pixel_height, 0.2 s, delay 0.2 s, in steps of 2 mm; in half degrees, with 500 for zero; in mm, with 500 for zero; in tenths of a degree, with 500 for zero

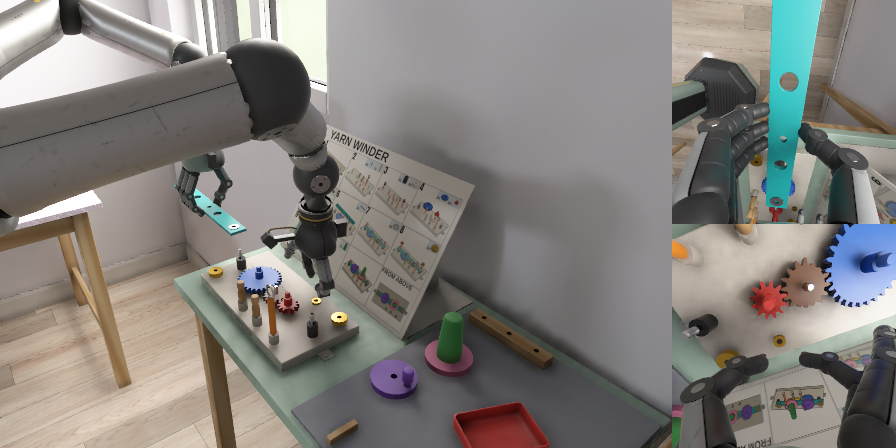R -43 560 809, -4 100 9, -37 -10 92, 31, tips 0 -26 128, 23 97 133, 0 23 131, -23 98 133. L -295 507 1052, -4 100 -3, 80 5 60, 30, tips 0 24 145, 23 -23 146, 0 -23 146, -23 -24 146. Base. Camera 1422, 0 47 88, 100 1 0

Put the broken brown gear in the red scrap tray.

R306264453500500500501t500500501i500505496m500500500r500502498 L206202458500500500485t500476491i500513496m500514495r500514496 B500500500
